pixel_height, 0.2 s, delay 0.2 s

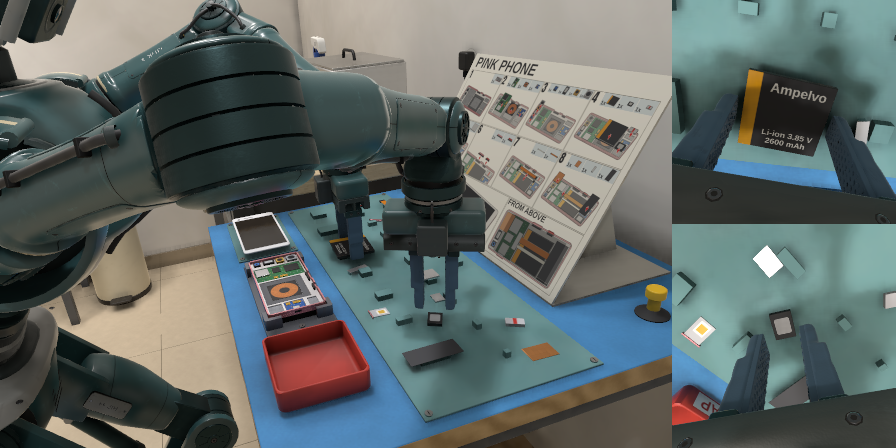R 91 339 531, 0 100 -1, 98 0 -21, 25. L -7 355 739, 1 100 1, 22 1 -98, 69. Base. Camera 376, -3 40 92, 100 9 0

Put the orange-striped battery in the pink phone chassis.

R434296037 L349239022500500500488 B500500500
